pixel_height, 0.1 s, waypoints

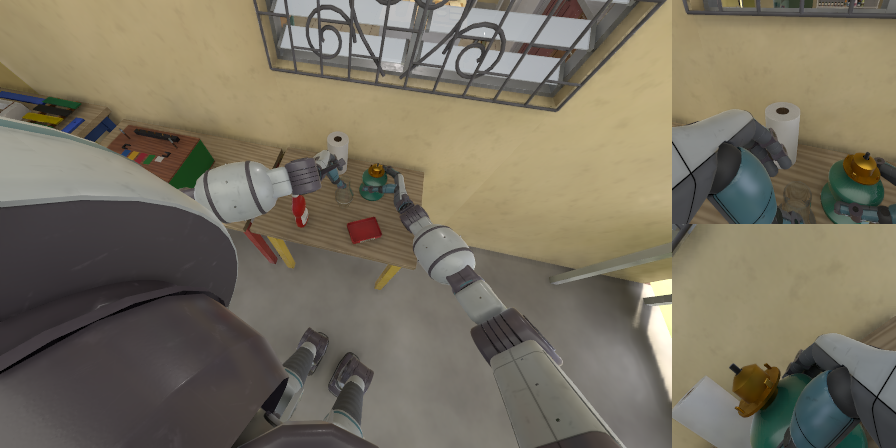R 161 751 598, -81 26 52, 54 1 84, 98, tips 21 -6 154, 30 114 155, 6 112 155. L 12 642 519, 50 85 13, 28 -1 -96, 56, tips 21 -20 153, 33 -96 155, 9 -97 154. Base. Camera 836, 0 89 45, 100 0 0

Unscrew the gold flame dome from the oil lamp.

R373178083501499501485t499535503i500468498m500482498 L342168225514533512501t500501500i501499500m500501500 B501500500
